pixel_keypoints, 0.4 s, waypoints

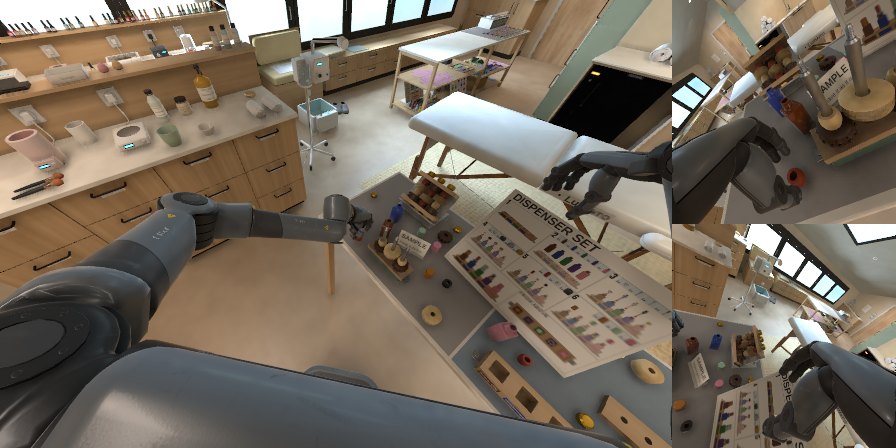R 466 -53 458, -1 61 80, 9 -79 60, 62, tips 17 7 124, 27 85 125, 6 86 125, -16 86 121. L 87 27 819, 1 62 79, -70 57 -44, 43, tips 17 -17 124, 26 -77 125, 6 -77 124, -15 -77 121. Base. Camera 1578, 0 -61 -79

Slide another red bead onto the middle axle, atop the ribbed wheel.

R785383501737485496714438504t500500500i500499500m500500500r500500500 L526485530518522530527510523t500500500i500500500m500499500r500500500 B500500500
